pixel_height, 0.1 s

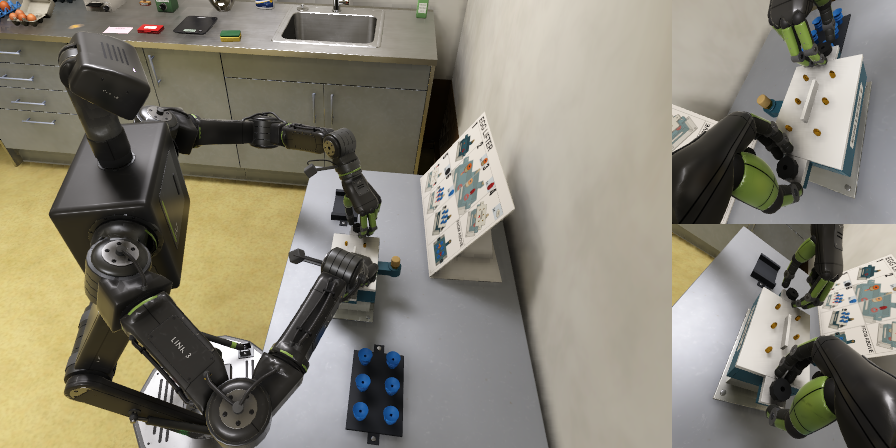R 38 819 620, -1 100 -1, 35 1 94, 34, tips 15 23 124, 24 71 125, 7 71 125, -10 40 66, -22 39 60. L 63 819 823, -1 100 0, -60 0 80, 36, tips 15 -21 125, 24 -72 126, 6 -72 126, -10 -40 66, -21 -39 59. Base. Camera 938, 1 70 71, 100 -1 0

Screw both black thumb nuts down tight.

R349288119501455500498t500501500i500498500m500498500r500500500l500500499 L357226117501452500495t500495500i500501500m500503500r500500500l500500500 B500500500
